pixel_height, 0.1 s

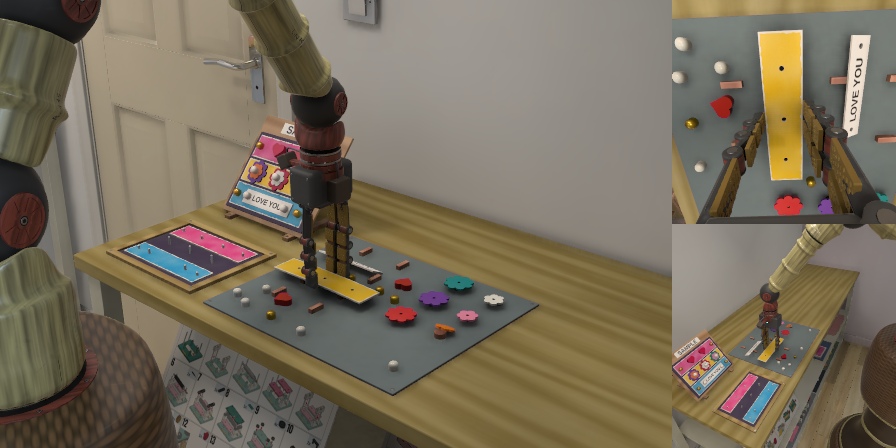R -38 681 1425, 0 100 1, 70 0 72, 46. Base. Camera 716, -1 39 92, 100 3 0

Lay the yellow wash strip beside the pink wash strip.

R318252061500500500499 B500500500
